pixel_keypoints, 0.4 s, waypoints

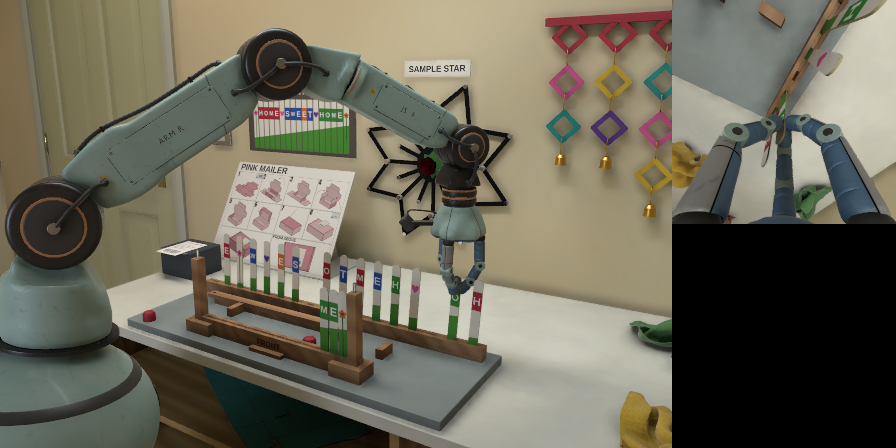R 216 110 1099, 2 97 24, 57 -20 79, 4, tips 0 -11 147, 9 5 148, -8 5 148. Base. Camera 522, -2 -97 -24

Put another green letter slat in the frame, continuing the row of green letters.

R618466490612568486620561495t500521486i474485479m525485479 B500500500
